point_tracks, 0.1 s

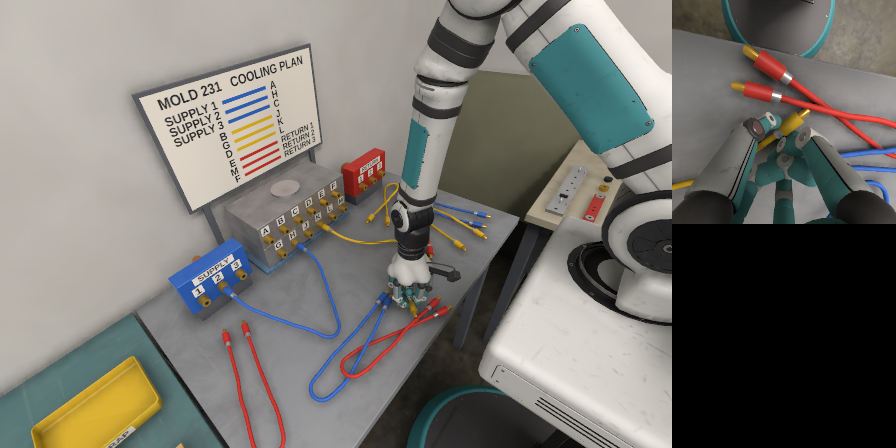R 184 191 782, 10 84 53, -99 11 1, 14, tips 0 -19 151, -14 4 119, 7 10 147, -8 10 147, 20 7 91. Base. Camera 678, -9 -77 -63
0: (409.6, 261.8, 0.719)
1: (415.1, 298.3, 0.782)
2: (401.6, 299.8, 0.782)
3: (0.000, -0.019, 0.151)
4: (-0.014, 0.004, 0.119)
5: (0.007, 0.010, 0.147)
6: (-0.008, 0.010, 0.147)
7: (0.020, 0.007, 0.091)
base: (0.000, 0.000, 0.000)

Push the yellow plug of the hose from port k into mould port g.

0: (409.0, 262.4, 0.721)
1: (416.9, 298.5, 0.785)
2: (397.5, 300.6, 0.785)
3: (0.000, -0.033, 0.152)
4: (-0.017, 0.005, 0.117)
5: (0.011, 0.016, 0.147)
6: (-0.012, 0.016, 0.147)
7: (0.020, 0.007, 0.094)
